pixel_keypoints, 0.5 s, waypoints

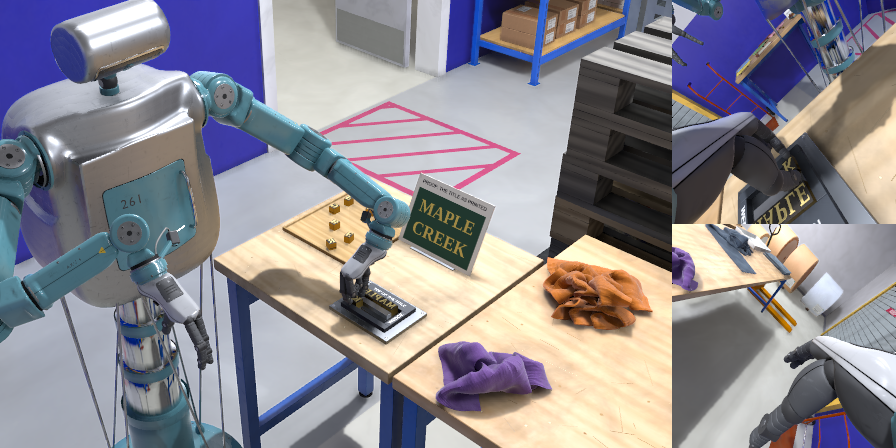R -267 213 1504, 1 84 54, 71 38 -60, 96, tips 15 -12 123, 21 106 124, 4 106 125. L 46 170 2004, 1 84 55, 71 -39 58, 12, tips 15 -28 124, 15 -66 125, 7 -45 63. Base. Camera 1274, -1 -84 -54

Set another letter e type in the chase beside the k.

L518536496524593498512603495t500504500i500498500m500500501 B500500500
